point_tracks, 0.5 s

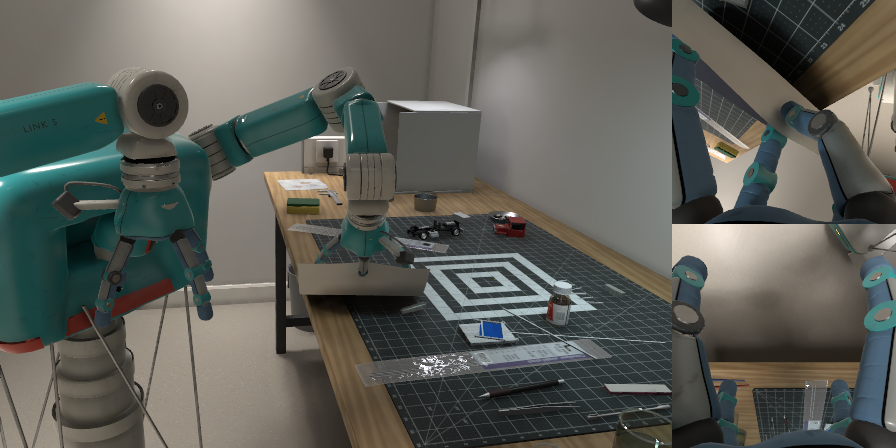R -201 78 636, -3 95 31, 55 -24 80, 126, tips 0 -73 123, 72 0 123, 0 72 123, -72 0 123. L 46 74 963, -1 66 75, -5 75 -66, 0, tips 0 6 125, 76 0 122, 0 -5 127, -76 0 121. Camera 1228, 3 -95 -31
0: (151.3, 189.8, 0.599)
1: (102.0, 315.5, 0.578)
2: (206.0, 271.9, 0.695)
3: (0.000, -0.073, 0.123)
4: (0.072, 0.000, 0.123)
5: (0.000, 0.072, 0.123)
6: (-0.072, 0.000, 0.123)
10: (365.2, 219.2, 0.873)
11: (361.5, 270.3, 0.956)
12: (361.7, 261.1, 0.969)
13: (0.000, 0.006, 0.125)
14: (0.076, 0.000, 0.122)
15: (0.000, -0.005, 0.127)
16: (-0.076, 0.000, 0.121)

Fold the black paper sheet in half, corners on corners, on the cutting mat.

0: (151.2, 189.7, 0.600)
1: (102.0, 315.4, 0.578)
2: (205.9, 271.8, 0.695)
10: (384.3, 212.8, 0.879)
11: (376.6, 267.5, 0.956)
12: (375.5, 258.8, 0.970)
13: (0.000, -0.031, 0.090)
14: (0.077, 0.000, 0.122)
15: (0.000, 0.048, 0.066)
